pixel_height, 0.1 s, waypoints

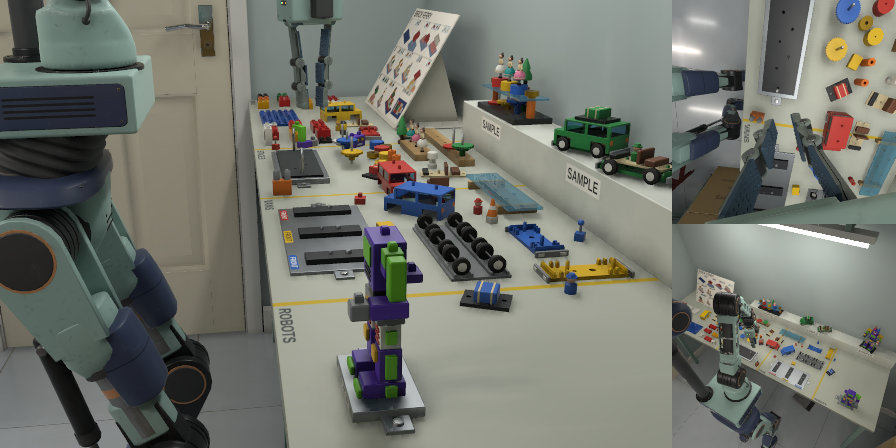R -43 188 1264, 0 100 0, 86 0 52, 25. Base. Camera 349, 0 32 95, 100 1 0

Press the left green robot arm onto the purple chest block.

R307089161501499500500 B500500500
